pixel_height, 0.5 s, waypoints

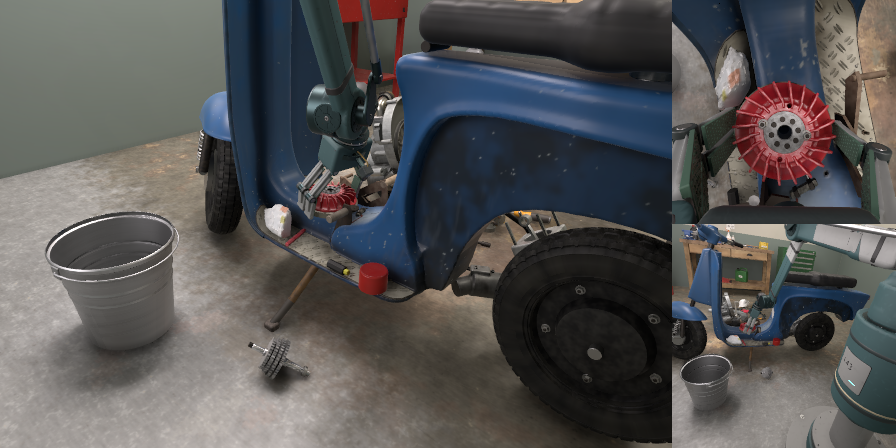R -6 525 1103, -20 94 29, 80 -2 61, 144. Camera 617, 1 47 88, 100 -2 0

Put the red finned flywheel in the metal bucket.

R314177165500504495490
